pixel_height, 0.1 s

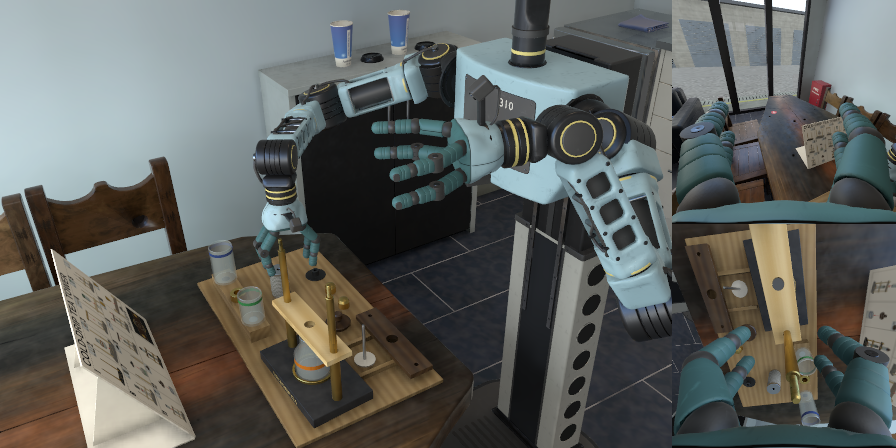R -136 724 1076, 2 99 -10, -93 -2 -37, 69, tips 19 -43 131, 19 43 131, -19 43 131, -19 -43 131. L 49 347 723, -99 7 -11, -11 -3 99, 112, tips 19 66 131, 19 -66 131, -19 -66 131, -19 66 131. Base. Camera 992, -3 51 86, 100 6 0

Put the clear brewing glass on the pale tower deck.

R275246269479539494501t500500500i500500500m500500500r500500500 L391161645500500500500i500500500 B500500500
